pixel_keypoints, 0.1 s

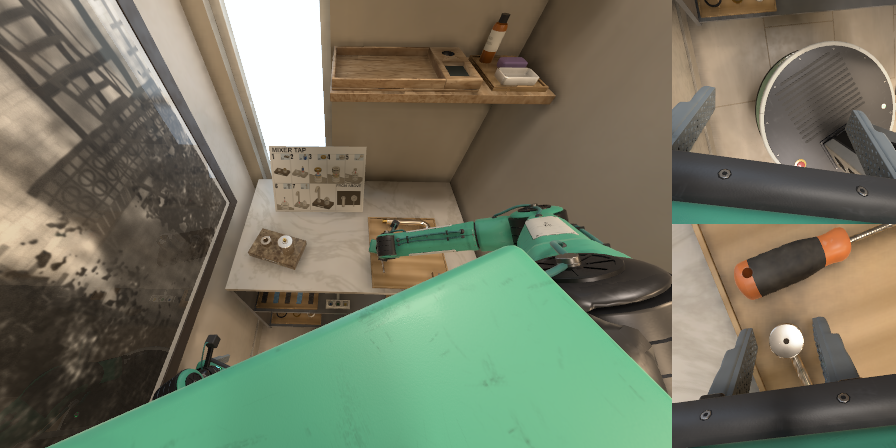R 190 108 959, 11 18 98, 97 20 -14, 47. L -272 412 680, 25 29 92, 93 18 -31, 110. Base. Head -23 54. Camera 1622, 0 -58 -81

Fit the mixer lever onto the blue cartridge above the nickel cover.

R547540520536539517552545517 L375731500 B500500500 E501500
